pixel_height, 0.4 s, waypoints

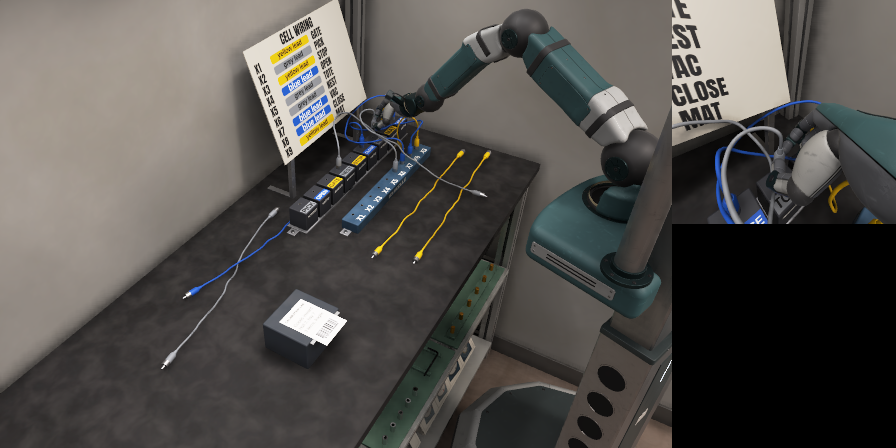R 104 923 1587, -61 79 4, 2 -4 100, 4, tips 18 31 108, 18 54 110, 7 46 63. Base. Camera 1027, 0 63 77, 100 0 0

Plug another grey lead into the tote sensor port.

R372128086500500500496t500508494i503487491m500500499 B500500500
